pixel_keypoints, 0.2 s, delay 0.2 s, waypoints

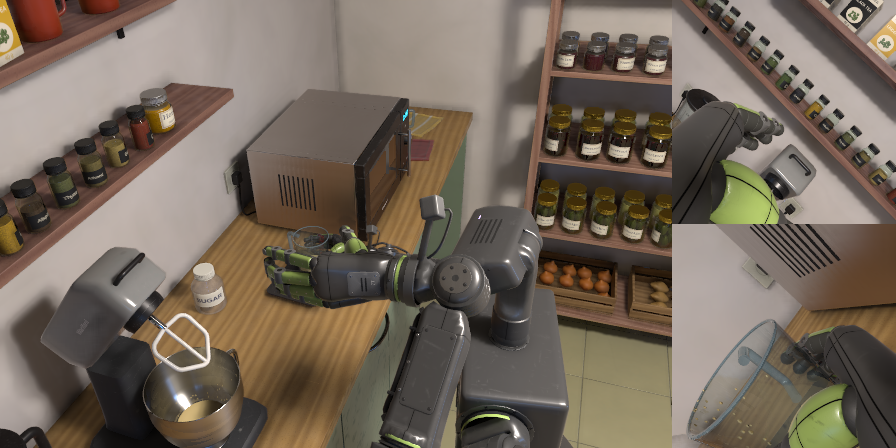R -71 80 1783, -97 24 -9, -21 -54 82, 91, tips 17 -8 124, 22 98 126, 5 97 126, -12 96 122, -28 95 107. L -37 28 852, -49 -32 81, 87 -27 42, 96, tips 15 12 123, 21 -105 124, 4 -106 125, -13 -107 122, -28 -104 102. Camera 1165, -6 -82 -57

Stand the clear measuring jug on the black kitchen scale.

R514526502478557504473528501t500499499i500501500m500501501r500502500l500501500 L510577513497513507435542517t500487501i500513501m500513500r500513500l500509505
